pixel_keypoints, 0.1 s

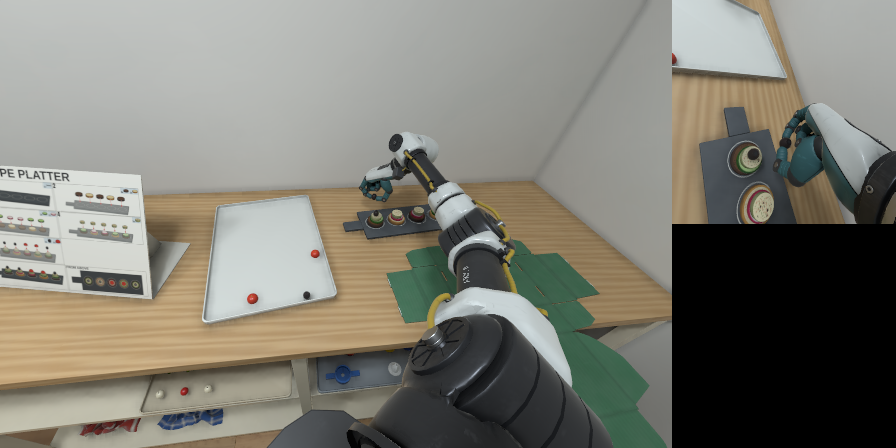R 123 -80 853, -3 74 67, -85 -37 38, 5, tips 18 32 107, 19 59 108, 7 45 63, -10 43 56, -22 42 51. Base. Head -46 40. Camera 586, 3 -74 -67

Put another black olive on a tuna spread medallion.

R542414499539463502535461497t500502499i500493497m500500500r500499500l501499501 B469483501
